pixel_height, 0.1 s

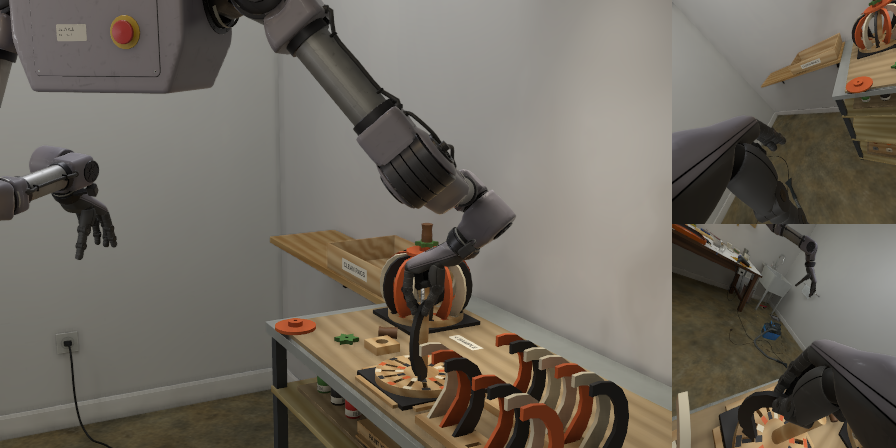R 157 494 1514, -9 100 4, -88 -10 46, 1, tips 15 39 124, 21 56 125, 5 54 125, -12 43 56, -28 40 51. L -525 438 1773, 0 100 0, -29 0 -96, 96, tips 15 12 123, 26 -105 124, 5 -106 125, -16 -106 122, -40 -102 103. Base. Camera 697, 0 21 98, 100 0 0

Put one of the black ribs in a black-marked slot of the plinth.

R425308199498459500499t504533483i498482491m500481489r500500500l500500500 L094247259500500500500 B500500500
